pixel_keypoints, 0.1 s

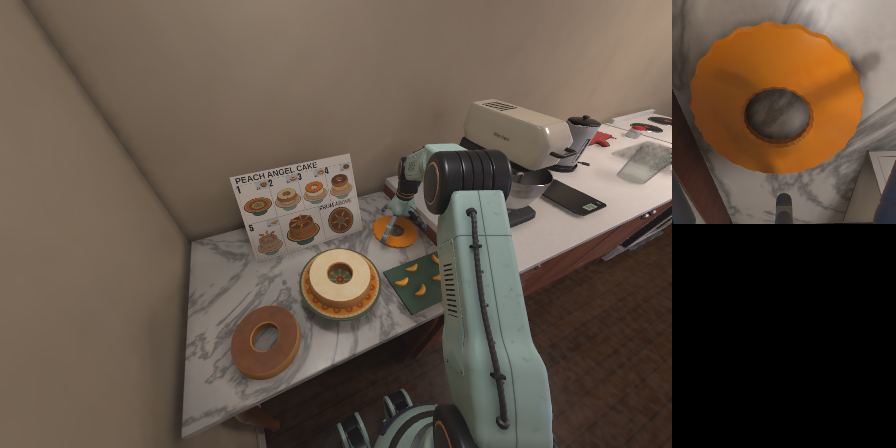R 233 12 866, 0 72 69, -99 -11 11, 142, tips 0 -103 133, 88 50 136, -88 51 136. Base. Camera 650, 0 -72 -69

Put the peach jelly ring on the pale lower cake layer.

R565467500t500493494i508504492m492504493 B500500500
